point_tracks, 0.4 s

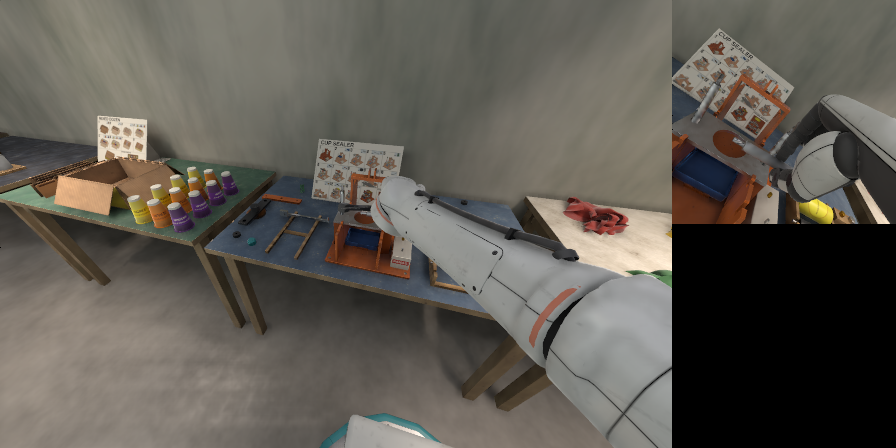R 160 -28 685, 13 47 87, 25 -87 43, 2, tips 22 50 176, 23 82 178, 9 64 90, -14 60 79, -31 60 72. Base. Head 15 37. Camera 606, 0 -80 -60
0: (390.8, 190.5, 0.581)
1: (386.7, 217.0, 0.681)
2: (387.8, 211.0, 0.690)
3: (0.022, 0.050, 0.176)
4: (0.023, 0.082, 0.178)
5: (0.009, 0.064, 0.090)
6: (-0.014, 0.060, 0.079)
7: (-0.031, 0.060, 0.072)
base: (0.000, 0.000, 0.000)
head: (0.264, 0.646)

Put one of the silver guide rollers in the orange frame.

0: (369.4, 196.3, 0.589)
1: (369.4, 215.6, 0.698)
2: (370.6, 209.7, 0.704)
3: (0.023, 0.062, 0.173)
4: (0.025, 0.072, 0.174)
6: (-0.015, 0.061, 0.079)
